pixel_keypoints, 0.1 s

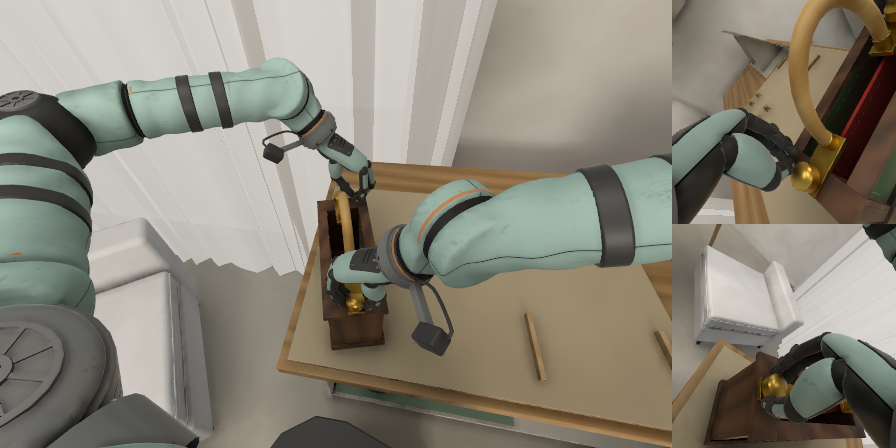R 27 103 412, 6 64 76, -90 -29 32, 21, tips 12 22 104, 21 56 106, 6 55 106. L 27 -54 544, 7 65 76, -97 -15 21, 0, tips 11 -39 100, 20 -48 104, 6 -50 105. Base. Head 27 42. Camera 547, -7 -65 -76

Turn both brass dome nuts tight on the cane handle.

R517535499535620498504602502t500497500i500501500m501501500 L511370503502453507524457498t503522506i500494501m499496501 B500500500 E499500
